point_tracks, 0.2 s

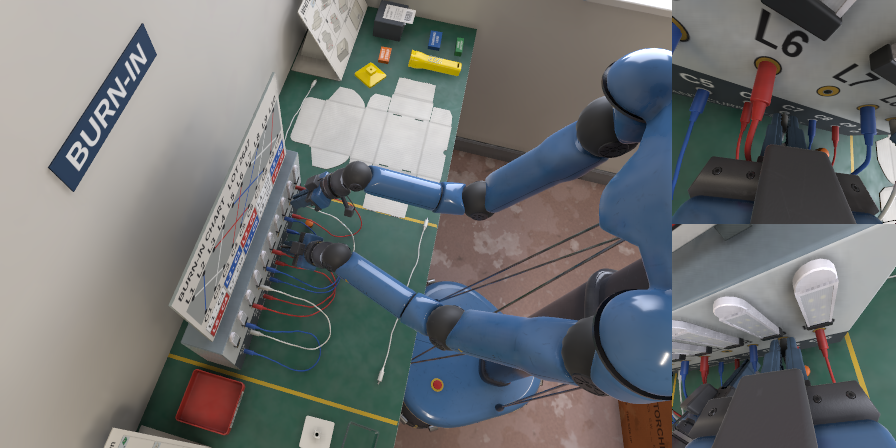R -109 -64 1288, -73 25 64, 26 -76 60, 11. L -138 69 1317, -63 -7 77, 26 -96 12, 11. Base. Camera 2066, 2 -43 -90
0: (326.9, 187.6, 1.211)
1: (294.9, 204.3, 1.279)
2: (298.2, 196.4, 1.297)
10: (312.0, 251.6, 1.224)
11: (289.0, 241.6, 1.319)
12: (286.2, 251.7, 1.315)
base: (0.000, 0.000, 0.000)

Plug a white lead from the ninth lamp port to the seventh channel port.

0: (323.5, 186.9, 1.214)
1: (291.9, 201.9, 1.283)
2: (294.1, 196.7, 1.295)
10: (308.6, 250.6, 1.227)
11: (285.1, 242.1, 1.320)
12: (283.2, 248.7, 1.318)
